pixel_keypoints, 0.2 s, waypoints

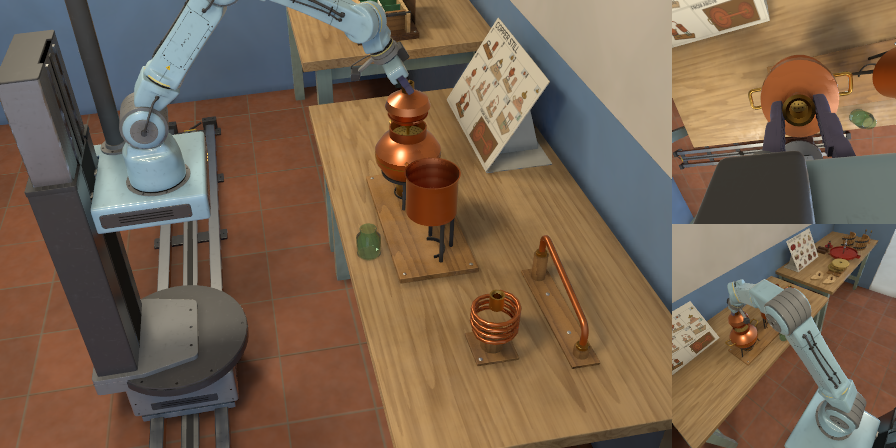R 169 -345 1796, 54 60 59, 16 61 -78, 29. Base. Camera 1176, -6 -78 -62

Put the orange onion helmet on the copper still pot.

R543239504567287502570298506 B500500500
